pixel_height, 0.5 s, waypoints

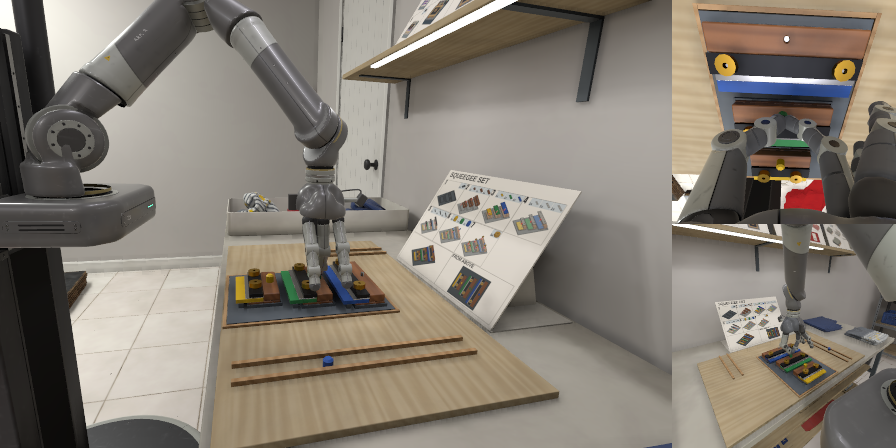R -27 262 733, 1 100 1, 25 1 -97, 0, tips 0 -9 174, 30 113 166, 0 8 178, -30 113 166. Base. Camera 341, 1 23 97, 100 -4 0

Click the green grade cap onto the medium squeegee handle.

R317272058499500501500t500523488i500488507m500461475r500489506 B500500501
